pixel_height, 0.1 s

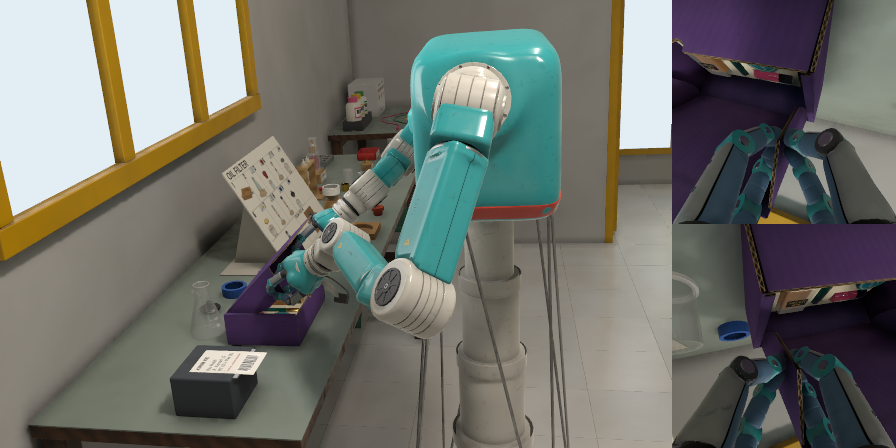R -131 575 1547, -78 60 -18, -42 -72 -55, 2, tips 0 -6 123, 10 0 124, 0 10 124, -9 0 124. L -163 569 1345, -66 59 47, 19 73 -65, 4, tips 0 8 123, 9 0 123, 0 -9 124, -9 0 123. Base. Camera 685, -3 31 95, 100 8 0

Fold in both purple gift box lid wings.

R302262092503498515498t498514491i481499489m496479487r513499493 L281296102503502516496t500490494i484501490m499519488r516501490 B500500500
